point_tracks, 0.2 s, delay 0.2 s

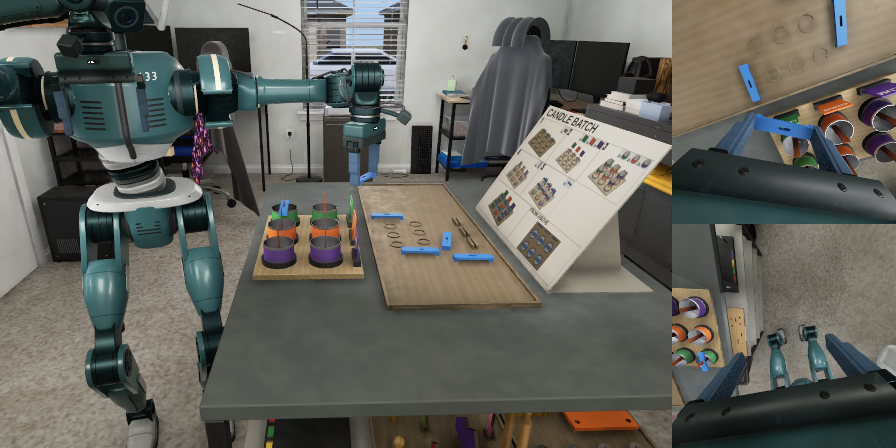R -396 -170 810, 0 92 38, -95 12 -28, 110. L 63 -109 1042, 1 92 38, -52 33 -79, 75. Base. Camera 430, 0 -92 -38
0: (93.1, 51.4, 0.764)
1: (146.7, 123.0, 0.829)
2: (64.9, 127.2, 0.792)
10: (364.3, 119.8, 0.996)
11: (352.8, 179.5, 1.005)
12: (373.0, 169.0, 1.079)
base: (0.000, 0.000, 0.000)

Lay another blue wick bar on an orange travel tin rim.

0: (93.0, 51.4, 0.764)
1: (146.6, 123.0, 0.829)
2: (64.7, 127.2, 0.792)
10: (321.5, 120.2, 0.949)
11: (317.4, 183.0, 0.956)
12: (326.7, 171.7, 1.032)
